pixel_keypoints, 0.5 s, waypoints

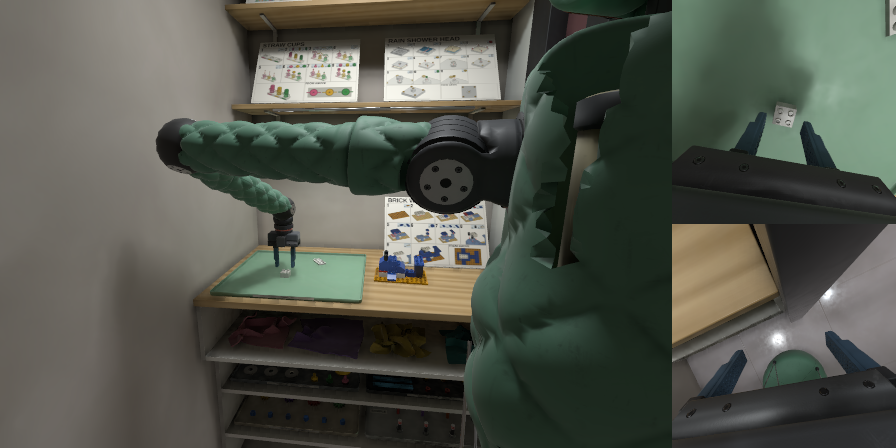R 585 264 860, 11 85 52, 95 7 -32, 110. L -189 148 1237, 0 98 22, 99 3 -12, 48. Base. Camera 472, 0 -98 -22

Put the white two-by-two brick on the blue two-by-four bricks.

R736600500 L447523505457570505440569505 B500500500
